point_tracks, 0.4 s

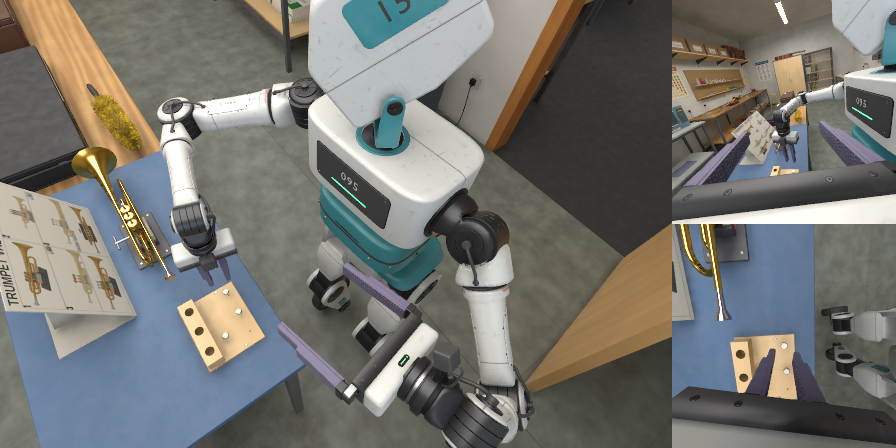R -297 135 965, -4 55 83, 91 -32 26, 32. L -24 116 578, -74 -50 46, 68 -55 48, 128. Base. Camera 995, 4 -56 -83
0: (206.2, 253.2, 0.865)
1: (207.3, 279.9, 0.958)
2: (227.6, 272.7, 0.972)
10: (382.0, 351.4, 0.523)
11: (351.2, 269.6, 0.613)
12: (282.7, 333.6, 0.542)
base: (0.000, 0.000, 0.000)

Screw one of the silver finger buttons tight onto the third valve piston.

0: (211.2, 263.1, 0.904)
1: (211.8, 288.0, 0.997)
2: (231.2, 281.0, 1.010)
10: (382.0, 351.3, 0.523)
11: (351.2, 269.5, 0.613)
12: (282.7, 333.5, 0.542)
